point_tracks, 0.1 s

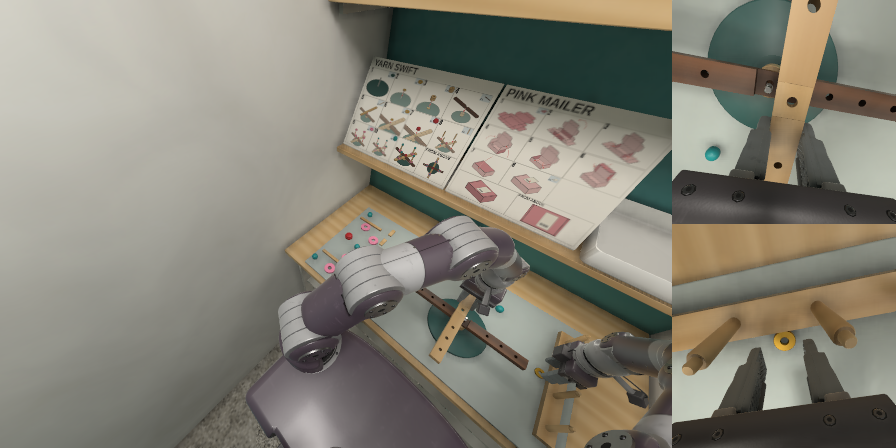R 613 416 637, 0 66 75, -69 55 -48, 41. L 417 246 711, 0 66 75, -73 -51 45, 29. Base. Camera 813, 0 -66 -75
0: (586.2, 361.1, 0.546)
1: (552.9, 360.3, 0.651)
2: (548.0, 378.6, 0.622)
10: (485.6, 283.4, 0.620)
11: (458.9, 295.4, 0.722)
12: (474.4, 305.8, 0.699)
base: (0.000, 0.000, 0.000)

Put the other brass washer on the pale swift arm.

0: (586.1, 361.2, 0.546)
1: (552.9, 360.3, 0.651)
2: (548.0, 378.7, 0.622)
10: (486.8, 284.0, 0.619)
11: (464.4, 299.0, 0.714)
12: (470.8, 303.3, 0.705)
